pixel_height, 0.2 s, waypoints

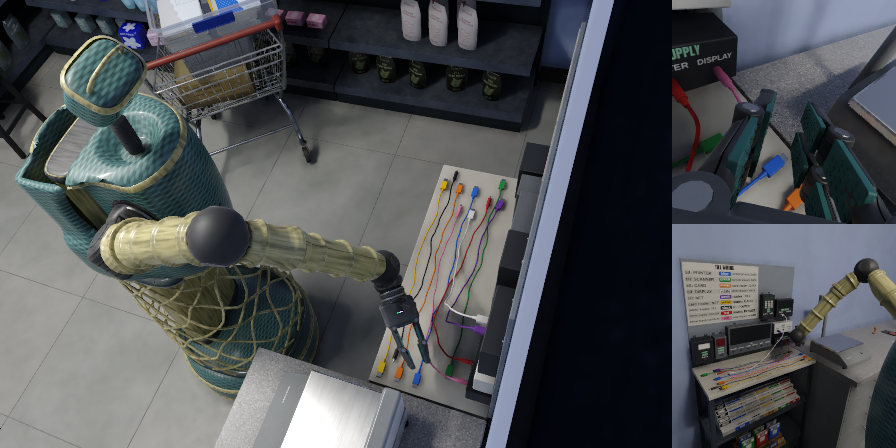R -19 1393 508, 29 47 -83, -95 0 -32, 26. Base. Camera 1503, -13 83 54, 99 15 0

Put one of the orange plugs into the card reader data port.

R411354104498520500500
